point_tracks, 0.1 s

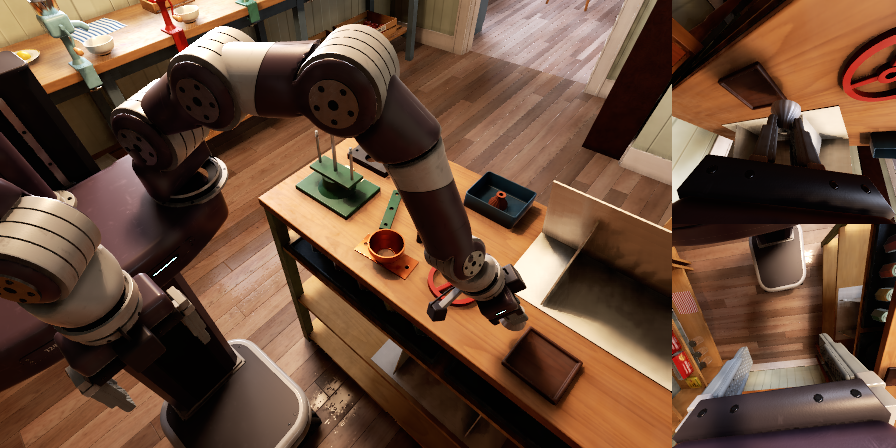R -209 167 446, 7 66 75, 66 -59 46, 94. L 309 149 643, 65 49 58, -9 -71 70, 21. Base. Camera 693, -7 -66 -75
0: (109.6, 314.5, 0.356)
1: (117.5, 400.5, 0.419)
2: (200.9, 327.9, 0.472)
10: (484.1, 281.4, 0.573)
11: (507.6, 298.7, 0.658)
12: (517.7, 319.5, 0.629)
base: (0.000, 0.000, 0.000)

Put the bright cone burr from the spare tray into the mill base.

0: (109.1, 314.5, 0.356)
1: (117.3, 400.6, 0.419)
2: (200.7, 327.9, 0.472)
10: (460.3, 253.4, 0.586)
11: (487.2, 277.5, 0.665)
12: (492.4, 286.7, 0.651)
